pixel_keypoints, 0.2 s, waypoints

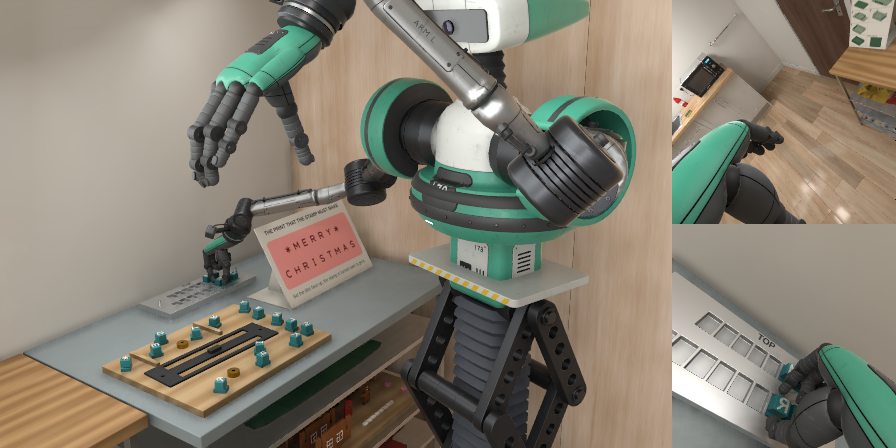R -313 147 1915, 5 96 28, -79 -14 60, 15, tips 15 26 124, 15 68 126, 6 42 72, -10 40 64, -22 40 59. L -82 -63 734, 3 95 30, 84 -19 51, 96, tips 15 12 123, 21 -106 124, 4 -106 125, -13 -107 122, -28 -104 102. Base. Camera 728, -3 -96 -29

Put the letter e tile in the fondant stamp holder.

R378515499386581501379577498t500500500i500500500m500501502r500500502l501499501 L411227500 B500500500
